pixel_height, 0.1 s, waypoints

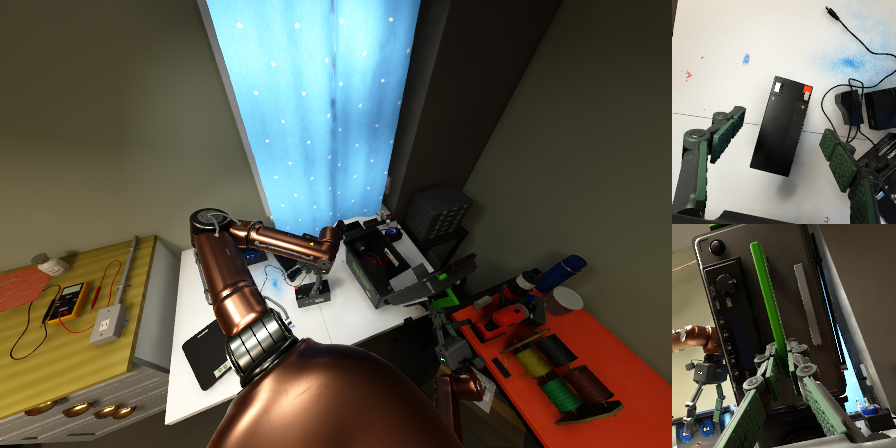R 337 758 303, -37 -55 75, 90 1 44, 11. L -103 846 449, -30 95 -8, -26 0 97, 96. Camera 1009, 0 74 68, 100 0 0

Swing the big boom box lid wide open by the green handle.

R434310245507500503489 L310281164500501500500
